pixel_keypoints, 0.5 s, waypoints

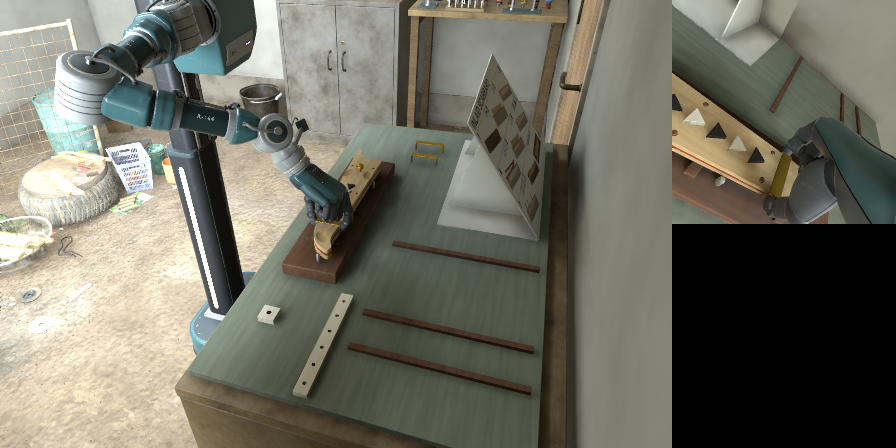R -13 -4 1075, 4 81 59, 94 18 -30, 32, tips 15 13 124, 16 76 125, 6 45 63, -10 43 56, -22 41 51. Base. Camera 700, -4 -81 -59

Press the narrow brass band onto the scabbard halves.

R490419496484491494500496498t503535491i503467490m500499501r500499500l500500500 B500500500
